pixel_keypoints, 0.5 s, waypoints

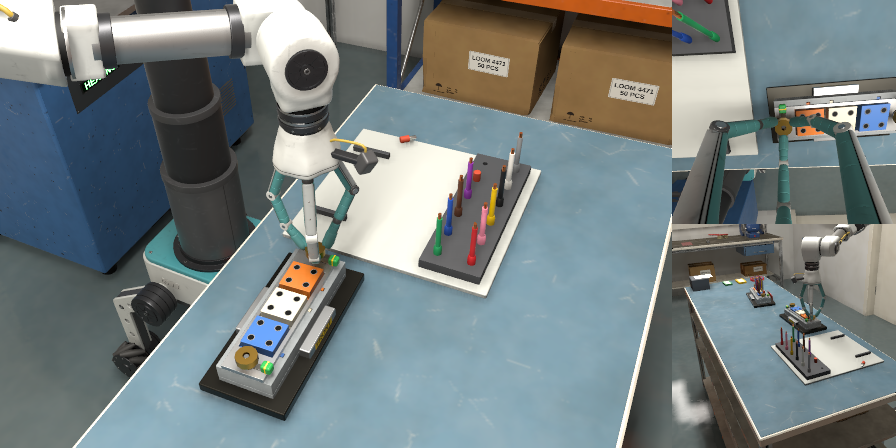R -28 31 982, 5 74 67, -85 38 -36, 21, tips 0 -17 199, 14 8 199, -16 8 199. Base. Camera 754, -5 -74 -67

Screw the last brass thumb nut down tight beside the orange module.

R470425497485514505469545490t500499500i501500500m499500500 B500500500
